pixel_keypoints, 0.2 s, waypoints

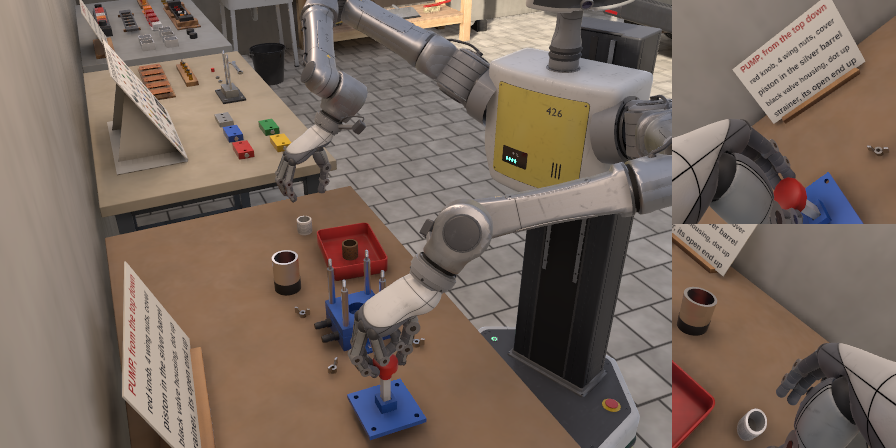R -65 -74 1490, 5 86 51, -94 21 -28, 53, tips 13 16 134, 25 85 136, 7 86 135, -11 86 132. L 72 199 966, 5 86 50, 94 -21 27, 28, tips 15 -27 134, 25 -72 135, 7 -71 135, -11 -47 60. Camera 785, -5 -86 -51

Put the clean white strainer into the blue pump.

R466386501485454501454464501t500500500i500501500m500500500r500500500 L547601500558696498538705502t500466488i497519493m500516494r500500500
